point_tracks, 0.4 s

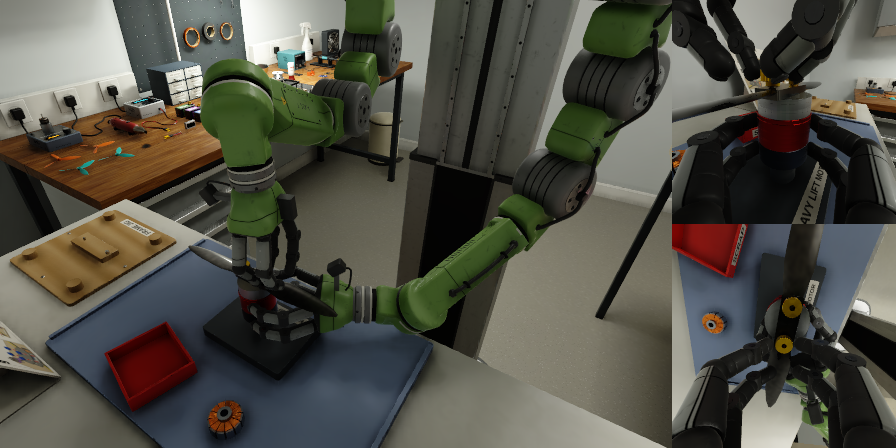R -94 73 587, 8 84 53, 34 -52 78, 22, tips 19 -19 146, 18 20 146, -18 17 146, -18 -17 146. L -121 126 644, -100 -3 4, 5 -56 83, 49, tips 18 32 146, 18 -33 146, -18 -34 146, -18 33 146. Base. Camera 549, 0 -83 -56
0: (257.4, 201.6, 0.523)
1: (265.1, 280.7, 0.570)
2: (278.4, 263.1, 0.603)
3: (0.019, -0.019, 0.146)
4: (0.018, 0.020, 0.146)
5: (-0.018, 0.017, 0.146)
6: (-0.018, -0.017, 0.146)
10: (334.6, 302.5, 0.639)
11: (265.6, 285.5, 0.673)
12: (256.9, 315.8, 0.615)
13: (0.018, 0.032, 0.146)
14: (0.018, -0.033, 0.146)
15: (-0.018, -0.034, 0.146)
16: (-0.018, 0.033, 0.146)
base: (0.000, 0.000, 0.000)

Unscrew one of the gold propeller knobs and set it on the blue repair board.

0: (253.1, 203.5, 0.519)
1: (249.2, 279.6, 0.572)
2: (278.1, 273.4, 0.583)
3: (0.019, -0.019, 0.147)
5: (-0.018, 0.019, 0.146)
6: (-0.018, -0.019, 0.147)
10: (335.0, 302.8, 0.638)
11: (265.1, 288.5, 0.666)
12: (258.2, 312.4, 0.621)
13: (0.018, -0.001, 0.133)
14: (0.018, 0.014, 0.124)
15: (-0.018, 0.014, 0.124)
16: (-0.018, -0.014, 0.125)
